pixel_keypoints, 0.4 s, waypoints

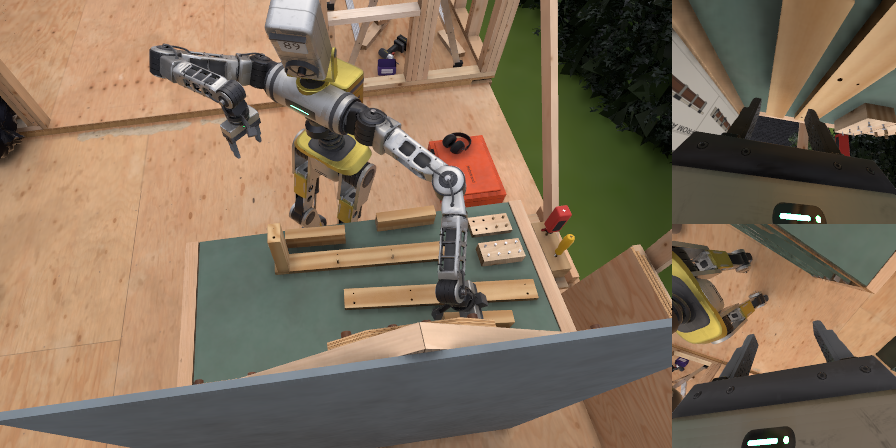R -277 -244 1352, 4 52 85, -68 64 -36, 78. L 423 253 1241, 64 39 67, -4 -85 53, 62. Base. Camera 1317, -4 -52 -85

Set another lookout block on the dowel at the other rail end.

R403341500 L625625532640621529646661530 B500500500
